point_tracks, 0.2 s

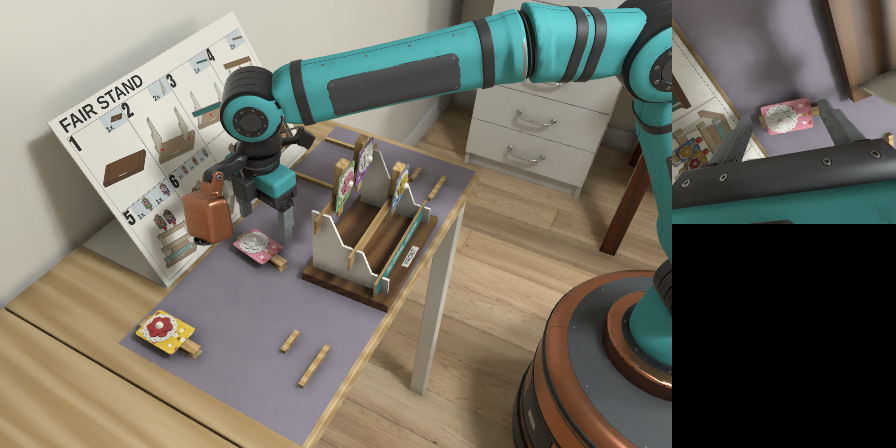R -117 -4 967, 0 72 69, 76 45 -47, 83. Base. Camera 720, 0 -73 -69
0: (258.0, 162.8, 0.884)
1: (243.1, 206.9, 0.991)
2: (286.9, 234.7, 0.943)
base: (0.000, 0.000, 0.000)

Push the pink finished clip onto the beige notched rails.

0: (259.0, 166.4, 0.888)
1: (244.0, 209.9, 0.995)
2: (287.7, 237.8, 0.947)
